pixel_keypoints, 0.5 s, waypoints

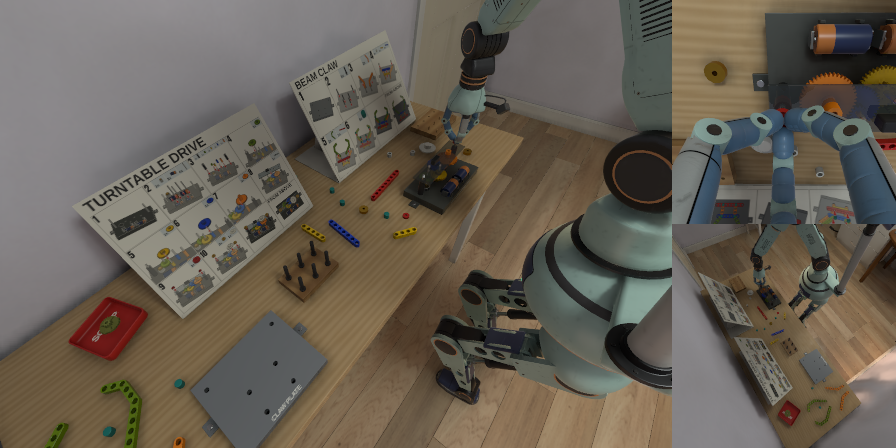R 337 -242 878, 6 64 76, -94 29 -18, 4, tips 0 -9 145, 9 4 146, -10 5 145. Base. Camera 1355, -6 -65 -76

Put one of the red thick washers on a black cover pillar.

R629312507621372506616374507t500510495i486492491m514493492 B500500500
